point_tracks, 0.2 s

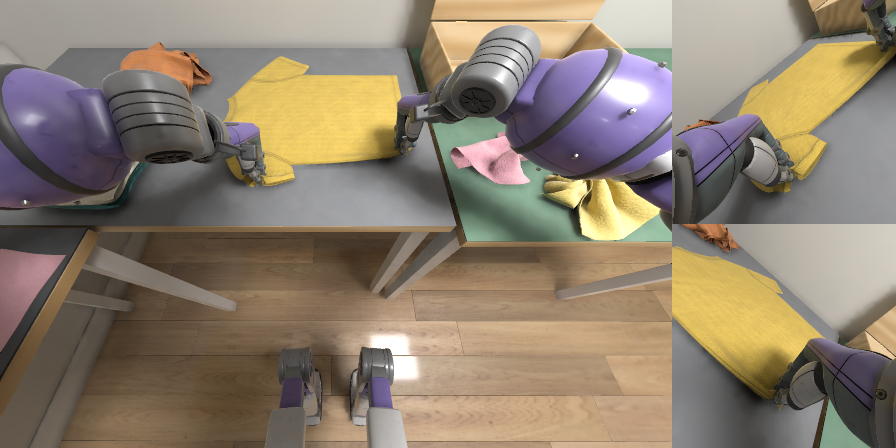R 142 -169 481, 0 47 88, -27 -85 45, 0, tips 15 39 125, 21 51 126, 4 50 125, -13 47 121. L -154 -102 445, 0 47 88, -8 88 -47, 0, tips 14 -38 125, 21 -50 126, 4 -50 126, -12 -47 122. Base. Head 0 62. Camera 361, 0 -47 -88
0: (419.8, 88.6, 0.375)
1: (403.0, 147.6, 0.477)
2: (399.3, 141.2, 0.486)
3: (0.015, 0.039, 0.125)
4: (0.021, 0.051, 0.126)
5: (0.004, 0.050, 0.125)
6: (-0.013, 0.047, 0.121)
10: (233.2, 118.5, 0.339)
11: (256.1, 175.6, 0.440)
12: (258.5, 167.8, 0.449)
13: (0.014, -0.038, 0.125)
14: (0.021, -0.050, 0.126)
15: (0.004, -0.050, 0.126)
16: (-0.012, -0.047, 0.122)
base: (0.000, 0.000, 0.000)
head: (-0.001, 1.083)

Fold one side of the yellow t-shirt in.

0: (419.3, 89.9, 0.377)
1: (402.8, 148.5, 0.479)
2: (399.1, 142.1, 0.488)
3: (0.019, 0.075, 0.107)
4: (0.019, 0.030, 0.116)
5: (0.005, 0.041, 0.120)
6: (-0.012, 0.048, 0.122)
10: (233.7, 120.3, 0.341)
11: (256.2, 176.7, 0.443)
12: (258.7, 168.9, 0.452)
13: (0.019, -0.074, 0.107)
14: (0.019, -0.029, 0.115)
15: (0.005, -0.041, 0.120)
16: (-0.012, -0.048, 0.122)
